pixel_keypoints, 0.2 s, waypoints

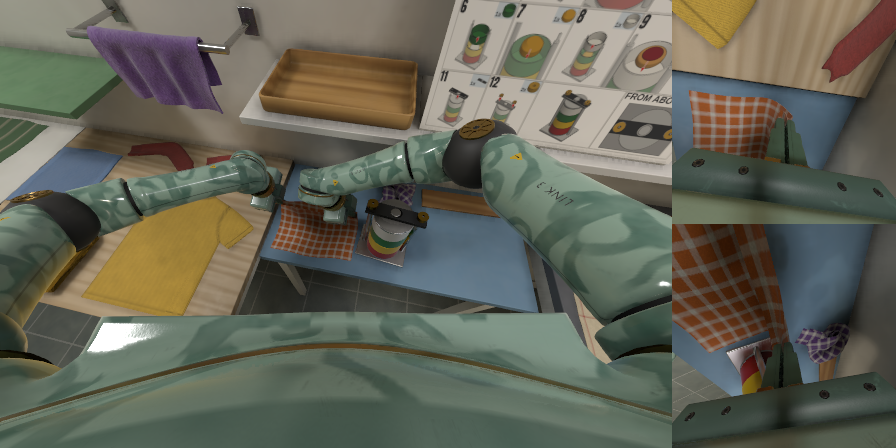R 44 -36 662, 40 21 89, 16 -97 16, 2. L -175 -75 688, 9 17 98, 21 -97 15, 2. Base. Camera 662, 0 -48 -88

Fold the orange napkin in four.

R497465501513487501513481499 L427445499442462498442468499 B500500500
